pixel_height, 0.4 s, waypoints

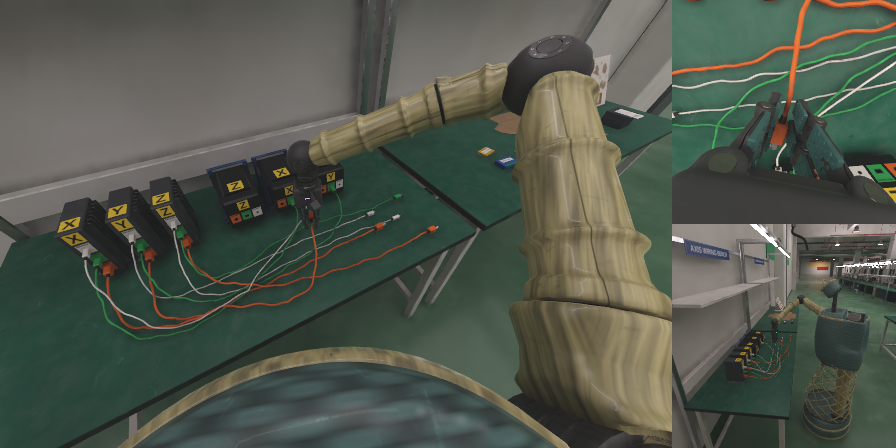R -81 570 553, 0 100 2, -100 0 -8, 18. Base. Head -8 47. Camera 678, 0 73 68, 100 0 0

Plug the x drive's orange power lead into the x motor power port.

R289212095500453501482 B500500500
